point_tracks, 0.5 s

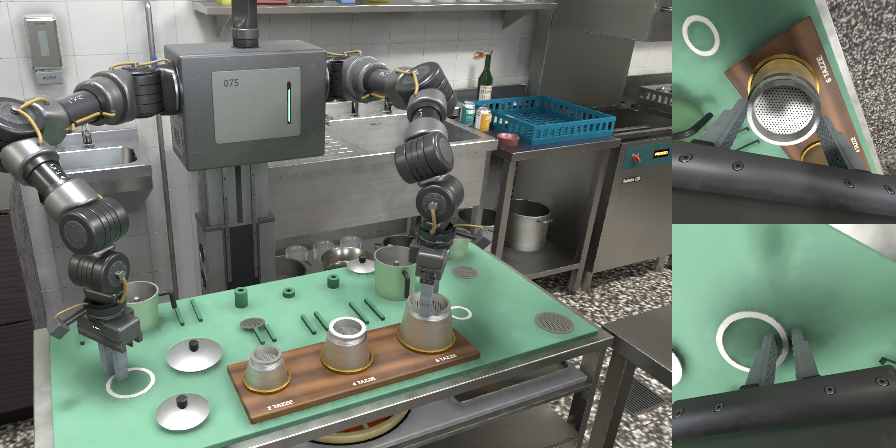R -397 265 1085, -2 91 42, -86 -23 45, 19. L 180 143 1158, -3 91 42, -31 39 -87, 81. Base. Camera 727, 3 -91 -41
0: (106.0, 313.4, 1.035)
1: (122.7, 373.5, 1.076)
2: (107.4, 366.2, 1.094)
10: (434.5, 241.4, 1.108)
11: (423.6, 310.7, 1.114)
12: (433.0, 284.8, 1.202)
base: (0.000, 0.000, 0.000)

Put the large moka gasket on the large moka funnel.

0: (105.9, 313.7, 1.035)
1: (120.1, 372.4, 1.079)
2: (109.9, 367.5, 1.091)
10: (434.9, 241.9, 1.109)
11: (423.3, 313.2, 1.109)
12: (434.0, 283.6, 1.208)
